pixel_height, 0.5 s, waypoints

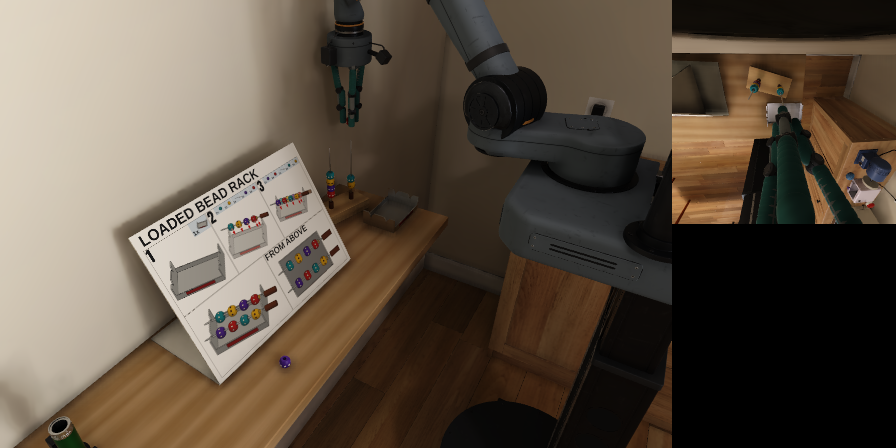R 24 467 1119, 0 100 0, -17 0 98, 19. Base. Camera 724, -1 57 82, 100 2 0

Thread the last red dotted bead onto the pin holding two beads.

R349143189500500500494
